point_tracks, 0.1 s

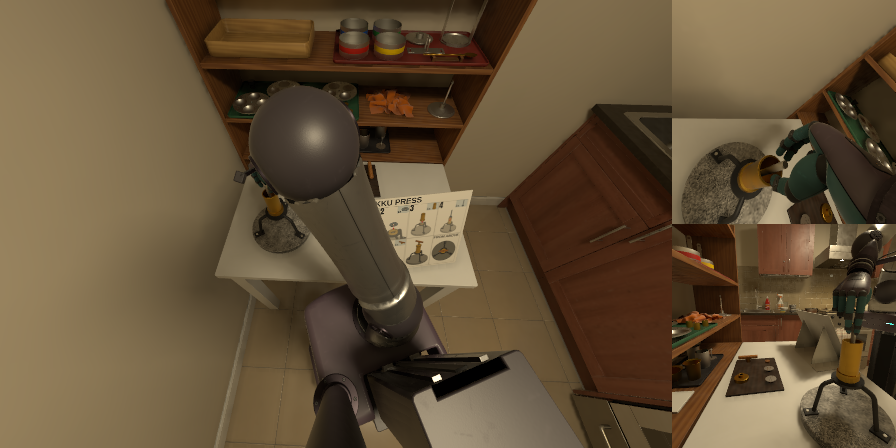R -229 -125 737, 0 52 85, -72 -59 37, 27, tips 15 26 125, 24 68 126, 7 68 125, -10 40 63, -21 39 57. Base. Camera 835, 0 -52 -85
0: (254.2, 156.7, 0.635)
1: (269.9, 188.8, 0.729)
2: (261.2, 181.2, 0.746)
3: (0.015, 0.026, 0.125)
4: (0.024, 0.068, 0.126)
5: (0.007, 0.068, 0.125)
6: (-0.010, 0.040, 0.063)
7: (-0.021, 0.039, 0.057)
base: (0.000, 0.000, 0.000)

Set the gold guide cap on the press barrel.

0: (254.2, 156.8, 0.635)
1: (269.9, 188.8, 0.729)
2: (261.3, 181.3, 0.746)
6: (-0.010, 0.041, 0.065)
7: (-0.021, 0.039, 0.059)
